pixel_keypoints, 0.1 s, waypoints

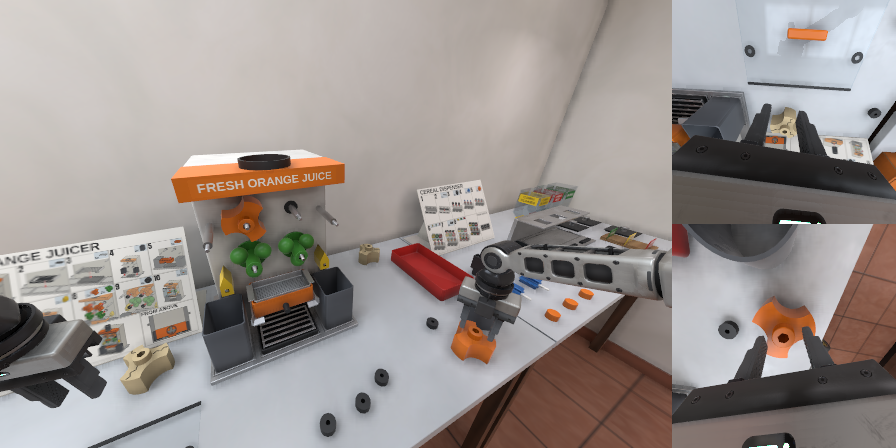R 348 258 553, 1 91 42, 77 26 -58, 50. L -368 237 317, -2 83 55, -97 12 -21, 36. Base. Camera 542, 0 -91 -42

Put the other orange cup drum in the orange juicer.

R651603506622648506654671508 L174682497 B500500500
